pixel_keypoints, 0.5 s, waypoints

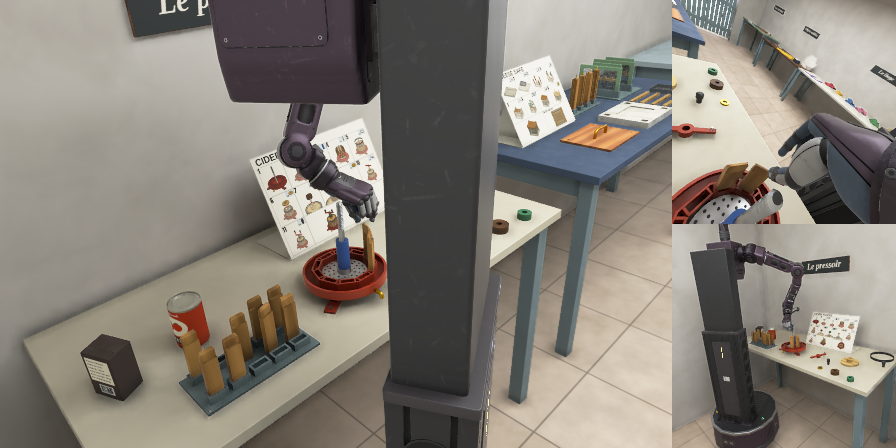R 59 -14 1085, 25 78 57, 93 -4 -35, 8, tips 13 24 105, 13 55 106, 6 36 62, -9 34 55, -19 34 49. Base. Camera 670, -8 -88 -47

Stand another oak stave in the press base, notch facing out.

R472436451482510456497513447t500500500i500500500m500500500r500500499l500500500 B500500500
